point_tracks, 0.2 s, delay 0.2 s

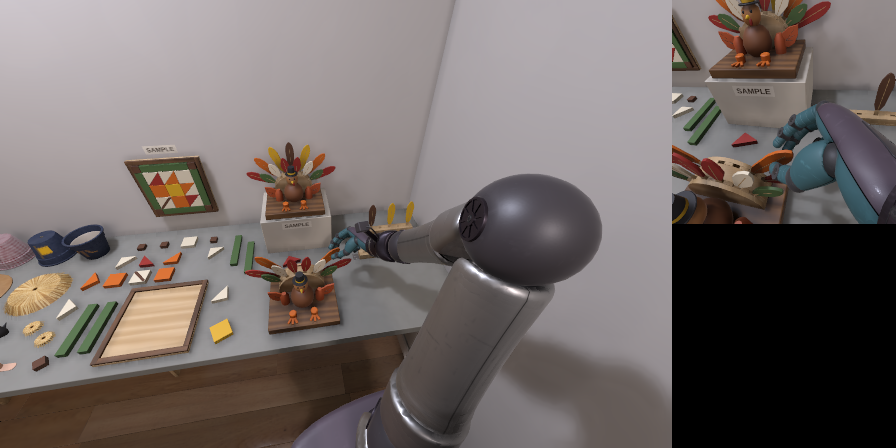R -4 82 742, -70 55 46, -6 -68 73, 17, tips 15 31 125, 24 63 126, 7 63 125, -10 41 63, -21 39 58. Base. Head -20 40. Camera 682, 0 -77 -64
0: (364.0, 228.6, 0.687)
1: (334.0, 255.2, 0.729)
2: (333.3, 245.8, 0.755)
3: (0.015, 0.031, 0.125)
4: (0.024, 0.063, 0.126)
5: (0.007, 0.063, 0.125)
6: (-0.010, 0.041, 0.063)
7: (-0.021, 0.039, 0.058)
base: (0.000, 0.000, 0.000)
head: (-0.342, 0.697)

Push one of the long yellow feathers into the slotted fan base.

0: (378.8, 210.5, 0.693)
1: (351.4, 239.9, 0.740)
2: (349.8, 230.5, 0.768)
3: (0.015, 0.030, 0.125)
4: (0.024, 0.064, 0.126)
5: (0.006, 0.064, 0.125)
6: (-0.010, 0.040, 0.065)
7: (-0.021, 0.039, 0.060)
head: (-0.339, 0.699)
